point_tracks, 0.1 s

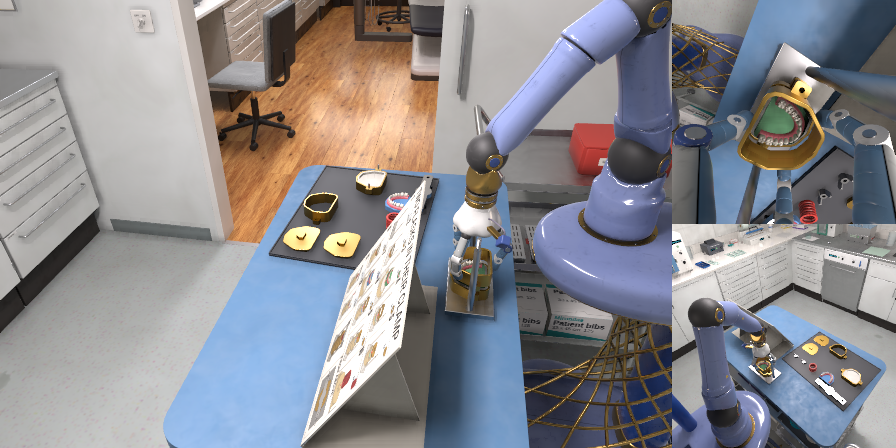R 280 80 1100, 3 82 57, -98 -9 19, 77, tips 0 -46 146, 41 24 146, -40 23 146. Base. Camera 779, -4 -82 -57
0: (477.2, 213.6, 1.031)
1: (494.2, 264.1, 1.091)
2: (446.4, 259.1, 1.109)
3: (0.000, -0.046, 0.146)
4: (0.041, 0.024, 0.146)
5: (-0.040, 0.023, 0.146)
base: (0.000, 0.000, 0.000)

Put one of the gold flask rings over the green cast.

0: (477.2, 213.9, 1.032)
1: (490.4, 264.0, 1.093)
2: (450.0, 259.7, 1.108)
3: (0.000, -0.018, 0.139)
4: (0.007, 0.004, 0.135)
5: (-0.007, 0.003, 0.134)
